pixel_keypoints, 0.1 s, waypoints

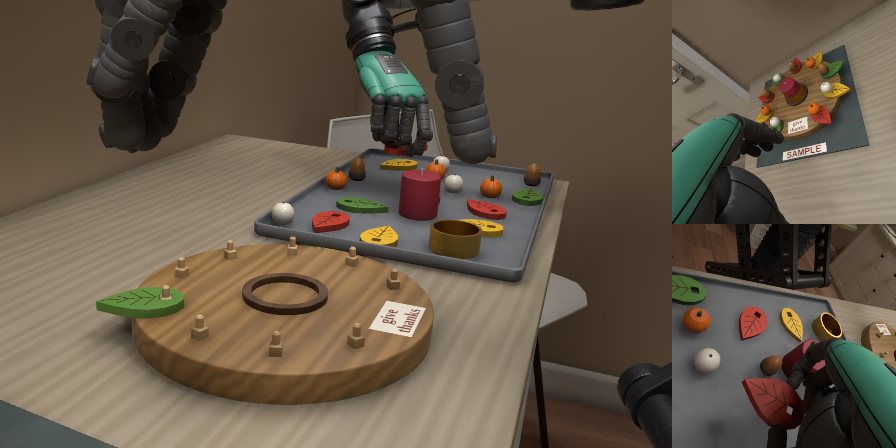R 84 -94 979, -6 94 33, 47 32 -82, 22, tips 17 21 107, 17 72 108, 6 43 67, -10 40 60, -21 40 55. L -9 -38 263, -6 94 32, 100 8 -4, 96, tips 15 12 123, 21 -106 124, 4 -106 125, -13 -107 122, -28 -104 102. Base. Camera 282, 6 -94 -32

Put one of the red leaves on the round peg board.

R569243470555378466567385478t500505499i501495499m500500498r500500498l500500499 L491050502 B500500500
